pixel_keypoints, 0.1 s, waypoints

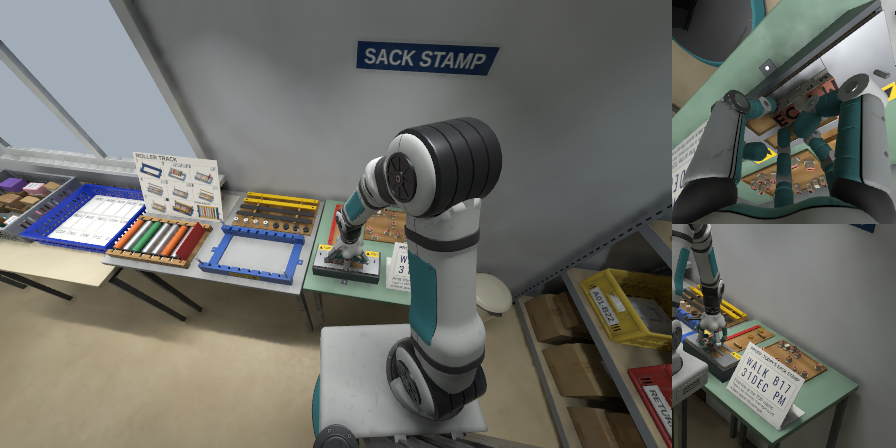R 48 136 860, 3 61 79, 19 -78 60, 28, tips 0 -29 147, 26 -9 109, 11 15 146, -11 15 147, -26 -8 108. Base. Camera 851, 0 -62 -78

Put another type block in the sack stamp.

R512521480511557477512537486t500500499i500500501m500500500r500500500l500500500 B500500500
